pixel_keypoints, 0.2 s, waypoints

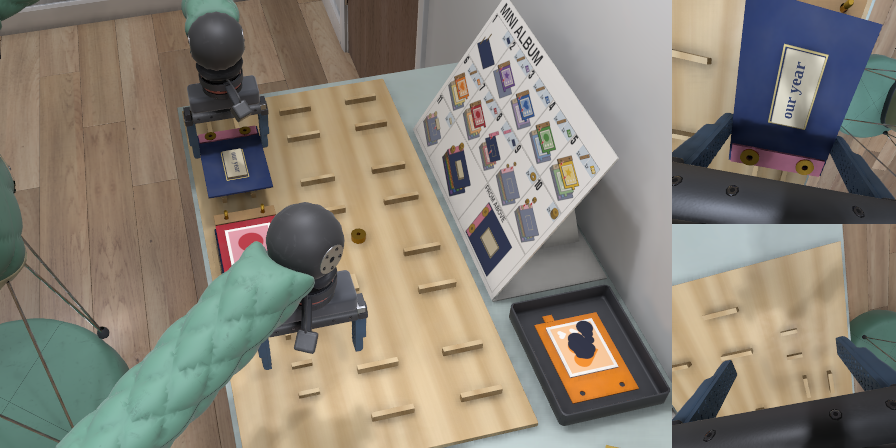R -31 163 1137, 2 69 72, -97 18 -14, 110. L -180 -136 1485, 1 69 72, -97 17 -15, 105. Camera 1065, -2 -69 -72

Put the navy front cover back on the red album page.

R472597500 L390319480364413481431395480
